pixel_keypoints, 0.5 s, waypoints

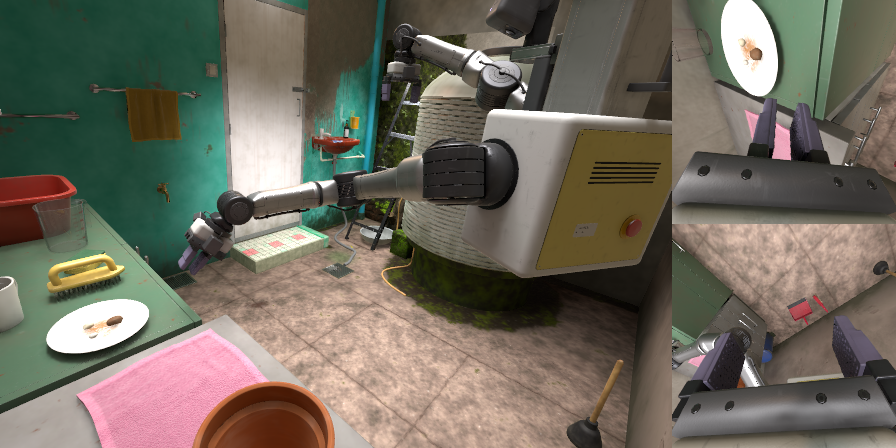R 213 -418 1081, -7 93 35, 95 -4 30, 94. L -349 98 773, -60 80 -10, 60 53 60, 18. Base. Camera 497, 7 -93 -35

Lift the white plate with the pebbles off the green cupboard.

R568251500 L360565504325625480313612478 B500500500
